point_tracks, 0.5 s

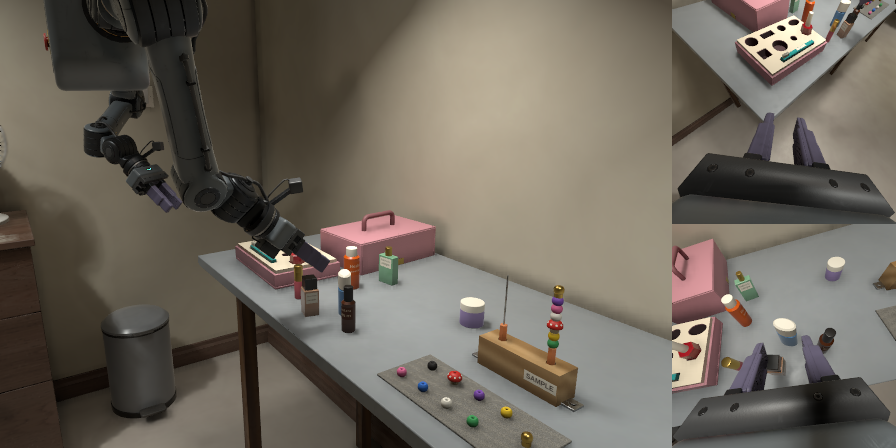R -42 67 1015, 66 54 51, 47 23 -85, 49. L -437 -52 1392, 69 72 -8, -35 25 -90, 29. Base. Camera 453, -1 -97 -26
0: (268.0, 224.3, 0.953)
1: (305.6, 252.8, 1.044)
2: (321.2, 262.9, 0.986)
10: (140.7, 171.6, 1.402)
11: (164.8, 205.5, 1.370)
12: (176.5, 201.6, 1.414)
base: (0.000, 0.000, 0.000)

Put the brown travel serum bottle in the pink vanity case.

0: (273.3, 232.3, 0.902)
1: (317.9, 263.8, 0.982)
2: (329.6, 276.0, 0.919)
